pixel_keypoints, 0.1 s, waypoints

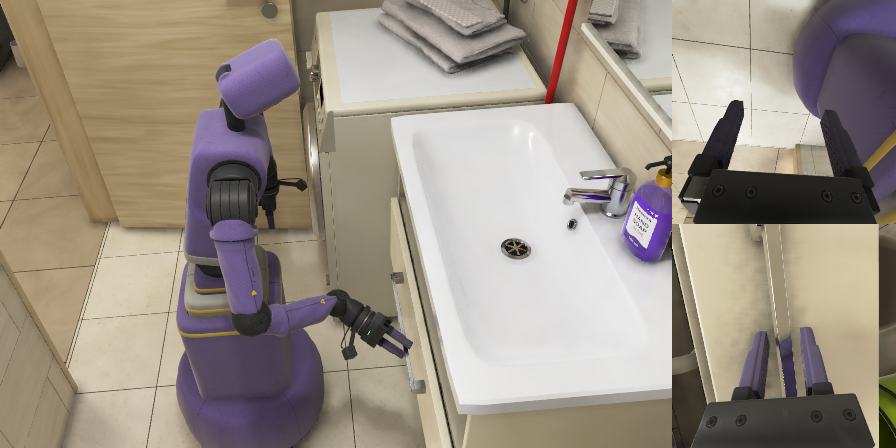R 151 278 1433, 83 55 -11, -39 70 60, 27. L -185 -23 1842, 5 74 67, 7 67 -74, 68. Camera 1299, -5 -74 -67

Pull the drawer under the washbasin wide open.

R525641500573678499564695499 L430438500435502500435472500
